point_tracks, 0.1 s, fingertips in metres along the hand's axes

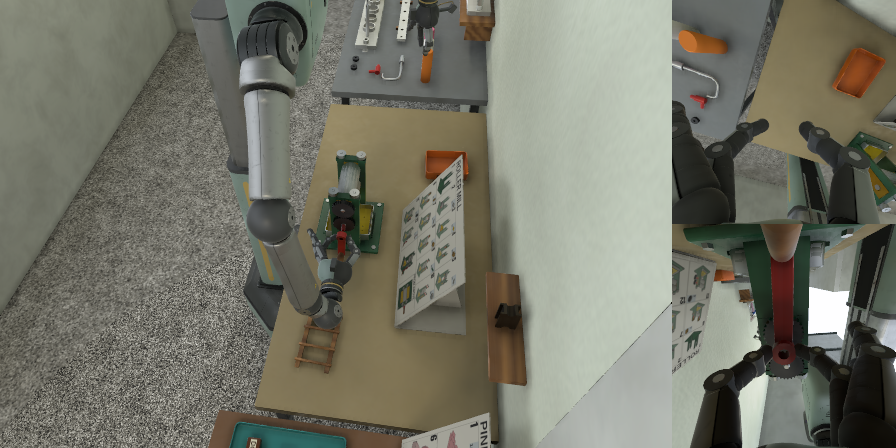R 14 44 1424, 15 -78 61, -99 -9 13, 21, tips 0 -21 144, 23 78 145, 0 18 146, -23 87 142. L 285 -580 1658, 4 62 78, 16 77 -62, 34, tips 0 27 145, 23 -103 129, 0 -25 147, -23 -101 131. Base. Camera 1277, -5 -62 -78
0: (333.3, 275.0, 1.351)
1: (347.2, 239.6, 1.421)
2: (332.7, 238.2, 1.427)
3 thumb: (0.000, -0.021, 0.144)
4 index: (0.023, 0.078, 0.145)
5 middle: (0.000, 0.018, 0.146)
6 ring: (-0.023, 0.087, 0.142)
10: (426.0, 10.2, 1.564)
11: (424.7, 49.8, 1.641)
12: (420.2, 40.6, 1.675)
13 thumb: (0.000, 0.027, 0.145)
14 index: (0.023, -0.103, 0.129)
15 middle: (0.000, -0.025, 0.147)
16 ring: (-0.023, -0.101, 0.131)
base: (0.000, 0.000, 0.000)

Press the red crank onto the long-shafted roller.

0: (333.3, 274.9, 1.351)
1: (344.6, 239.3, 1.422)
2: (335.3, 238.4, 1.425)
3 thumb: (0.000, -0.003, 0.137)
5 middle: (0.000, -0.009, 0.133)
6 ring: (-0.023, 0.089, 0.140)
10: (426.0, 10.1, 1.564)
11: (424.6, 49.8, 1.641)
12: (420.1, 40.6, 1.675)
13 thumb: (0.000, 0.028, 0.144)
16 ring: (-0.023, -0.103, 0.129)
